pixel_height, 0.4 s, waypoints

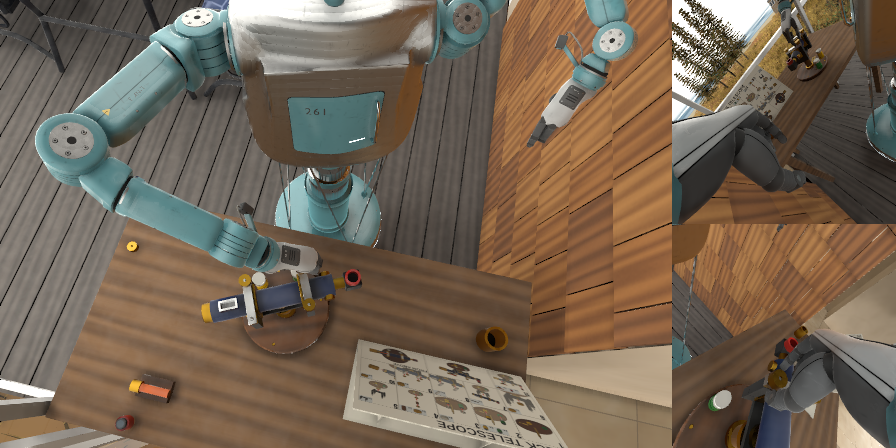R -55 887 224, 0 100 0, 100 0 -7, 23, tips 15 21 124, 15 74 125, 6 44 74. L 480 816 525, 0 100 0, 56 0 83, 33, tips 15 -14 124, 15 -80 125, 6 -44 74. Base. Camera 1122, 2 94 34, 100 -2 0

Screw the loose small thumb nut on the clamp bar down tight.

R300266234500418500488t500510500i500490500m500500500 L537132305500500500501t500500500i500500500m500500500 B500500500
